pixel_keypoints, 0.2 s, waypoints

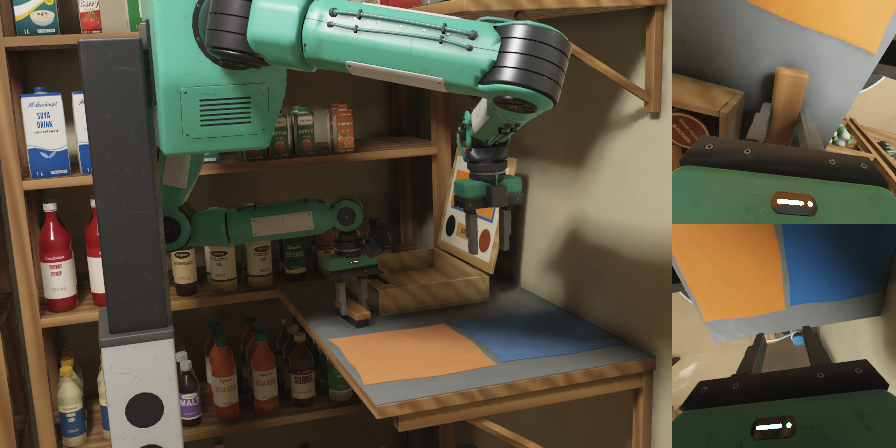R 272 38 1433, 6 98 21, 96 -11 26, 50. L 36 180 1735, 7 98 20, -93 14 -35, 35. Base. Camera 560, -5 -98 -20

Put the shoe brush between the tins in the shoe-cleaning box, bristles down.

R649431500 L512541500505625501525618499 B500500500
